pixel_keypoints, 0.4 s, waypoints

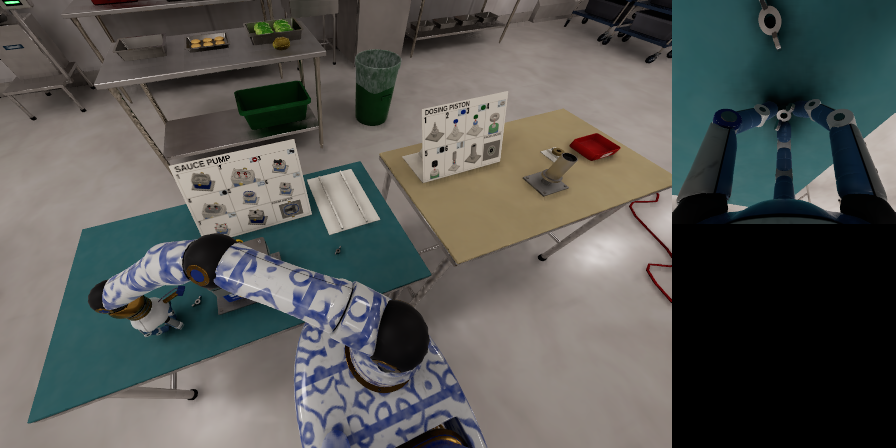R -505 305 758, -1 58 82, 24 79 -56, 20, tips 0 -17 147, 16 10 146, -16 9 147. Base. Head -20 54. Camera 809, 0 -58 -81

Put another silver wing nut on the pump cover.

R312630501337640497335655504t500502500i493496500m502499500 B500500500
